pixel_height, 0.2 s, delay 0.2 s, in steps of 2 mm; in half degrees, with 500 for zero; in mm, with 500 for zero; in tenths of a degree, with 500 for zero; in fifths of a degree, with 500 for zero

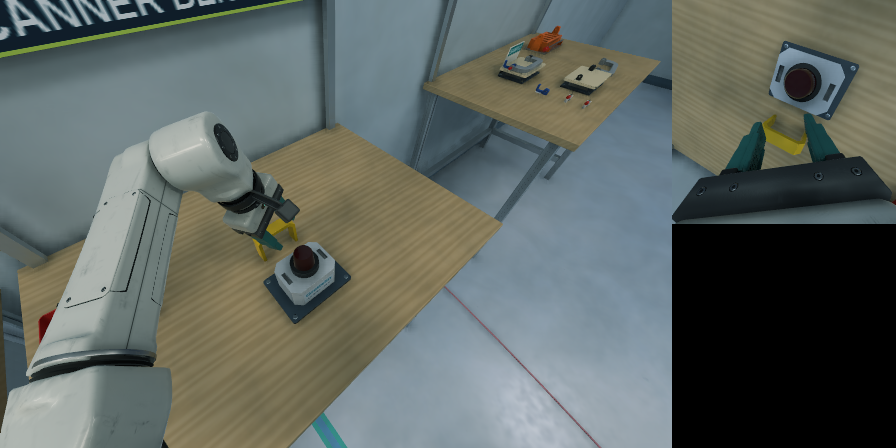R -108 401 313, 24 95 21, -30 28 -91, 55. Base. Head -26 51. Camera 1394, 0 78 63, 100 0 0

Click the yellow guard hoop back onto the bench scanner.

R265223490486425471499 B500500500 E500500
